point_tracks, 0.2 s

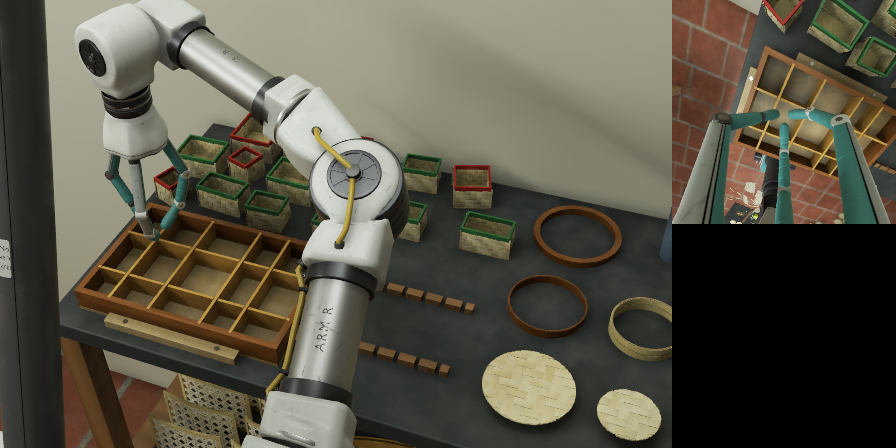R -254 3 1283, 3 74 67, 88 30 -37, 15, tips 0 -15 199, 12 7 199, -12 7 200. Base. Camera 920, -4 -75 -66
0: (139.7, 157.4, 1.202)
1: (144.4, 221.1, 1.289)
2: (164.6, 228.7, 1.276)
3: (0.000, -0.015, 0.199)
4: (0.012, 0.007, 0.199)
5: (-0.012, 0.007, 0.200)
base: (0.000, 0.000, 0.000)

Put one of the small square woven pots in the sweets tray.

0: (173.8, 150.0, 1.213)
1: (178.2, 212.9, 1.301)
2: (195.1, 223.1, 1.284)
3: (0.000, -0.014, 0.200)
4: (0.012, 0.007, 0.200)
